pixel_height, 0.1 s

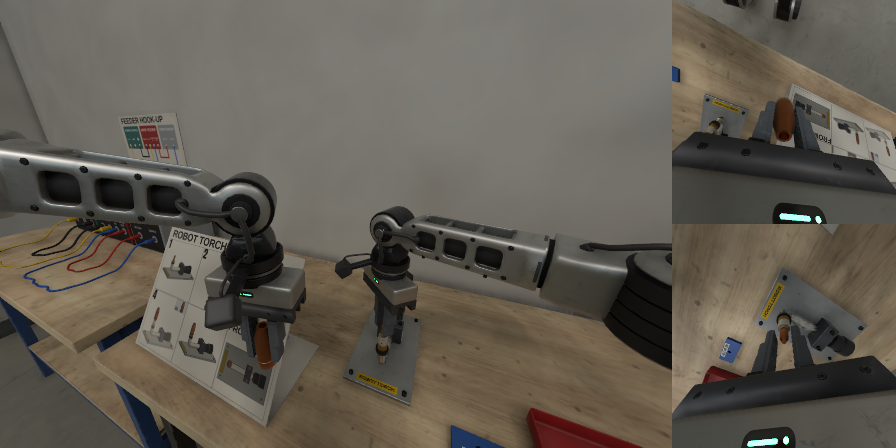R 96 344 366, 0 100 0, -33 0 94, 20. L -99 272 245, 0 100 0, -98 0 21, 25. Base. Camera 480, 0 34 94, 100 0 0

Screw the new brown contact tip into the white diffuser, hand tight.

R383323136500443499500 L264347209500500500475 B500500500
